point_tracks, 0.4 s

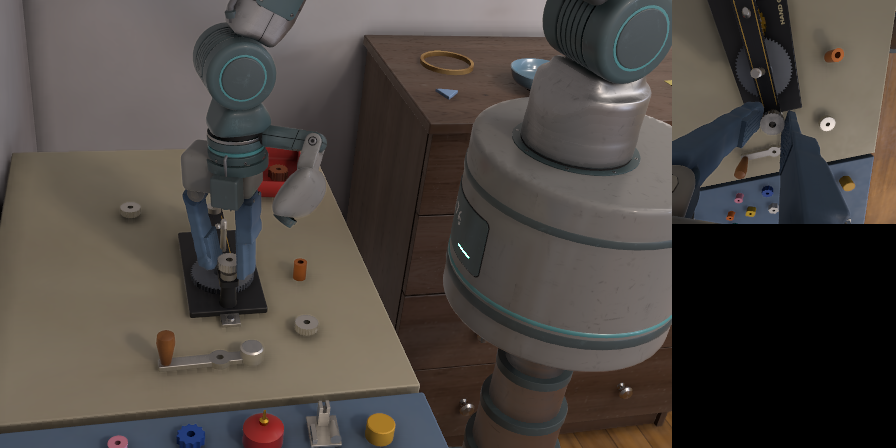R -114 48 1011, -3 86 51, 97 15 -20, 27. Base. Camera 652, 10 -85 -52
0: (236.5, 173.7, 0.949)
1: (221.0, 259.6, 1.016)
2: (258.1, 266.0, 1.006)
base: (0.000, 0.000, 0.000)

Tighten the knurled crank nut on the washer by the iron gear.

0: (233.1, 175.5, 0.946)
1: (227.2, 259.0, 1.018)
2: (237.4, 275.6, 0.987)
